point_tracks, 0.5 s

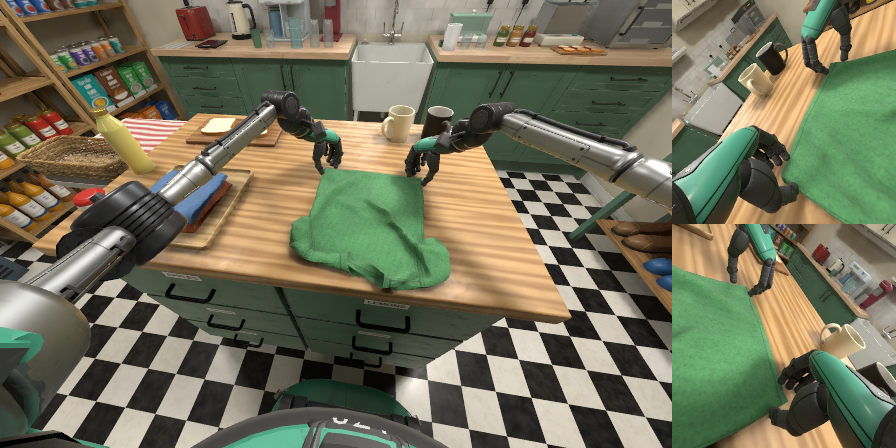R 225 -130 616, 1 65 76, -53 -64 56, 33, tips 15 23 125, 21 70 125, 4 71 125, -13 71 121, -28 73 109. L -22 -165 644, 2 65 76, -74 52 -42, 32, tips 15 -23 124, 21 -70 125, 4 -70 125, -13 -71 122, -27 -73 110. Base. Head 9 43. Camera 1307, -2 -65 -76
0: (430.7, 134.1, 0.525)
1: (424.1, 180.8, 0.601)
2: (410.1, 170.8, 0.631)
3: (0.015, 0.023, 0.125)
4: (0.021, 0.070, 0.125)
5: (0.004, 0.071, 0.125)
6: (-0.013, 0.071, 0.121)
7: (-0.028, 0.073, 0.109)
10: (324.9, 124.7, 0.553)
11: (320.4, 169.5, 0.633)
12: (334.1, 162.1, 0.655)
13: (0.015, -0.023, 0.124)
14: (0.021, -0.070, 0.125)
15: (0.004, -0.070, 0.125)
16: (-0.013, -0.071, 0.122)
17: (-0.027, -0.073, 0.110)
base: (0.000, 0.000, 0.000)
head: (0.150, 0.750)

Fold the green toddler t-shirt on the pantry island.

0: (430.5, 135.5, 0.527)
1: (424.0, 181.8, 0.604)
2: (410.0, 171.8, 0.633)
6: (-0.013, 0.072, 0.121)
10: (325.1, 126.2, 0.555)
11: (320.6, 170.7, 0.636)
12: (334.3, 163.2, 0.658)
16: (-0.013, -0.072, 0.122)
17: (-0.028, -0.074, 0.109)
